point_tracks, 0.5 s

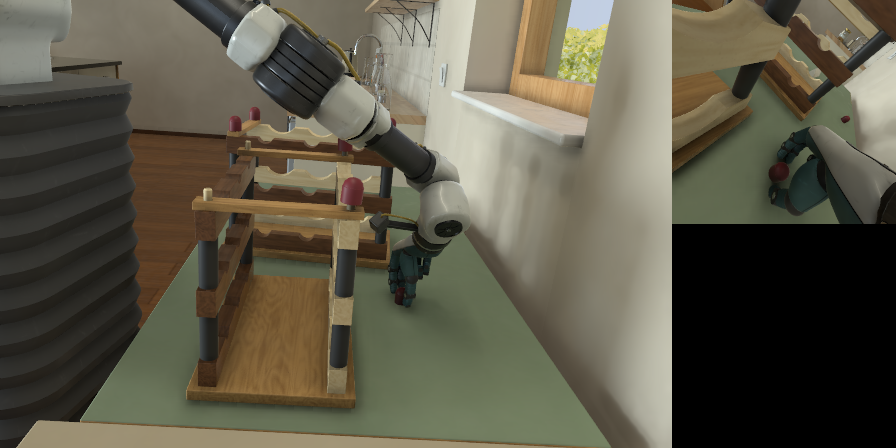R 125 130 1008, -7 95 32, -18 -33 93, 39, tips 15 20 124, 24 74 125, 6 74 125, -10 40 66, -22 39 60. Base. Camera 455, 7 -95 -32
0: (409.1, 231.9, 0.970)
1: (406.5, 299.4, 0.981)
2: (397.2, 285.4, 1.035)
3: (0.015, 0.020, 0.124)
4: (0.024, 0.074, 0.125)
5: (0.006, 0.074, 0.125)
6: (-0.010, 0.040, 0.066)
7: (-0.022, 0.039, 0.060)
base: (0.000, 0.000, 0.000)

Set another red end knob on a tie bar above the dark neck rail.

0: (409.1, 232.0, 0.970)
1: (406.0, 298.3, 0.985)
2: (398.1, 286.5, 1.031)
3: (0.015, 0.024, 0.124)
4: (0.024, 0.069, 0.125)
5: (0.006, 0.070, 0.125)
7: (-0.021, 0.039, 0.060)
